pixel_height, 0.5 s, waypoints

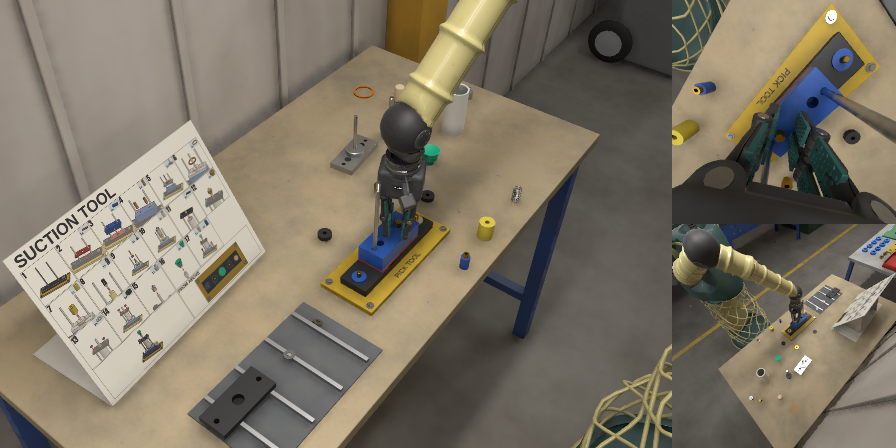R 123 965 1007, 1 100 5, -98 0 22, 22. Base. Camera 1058, 0 69 72, 100 -1 0

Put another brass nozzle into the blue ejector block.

R405146263500504500500 B500500500
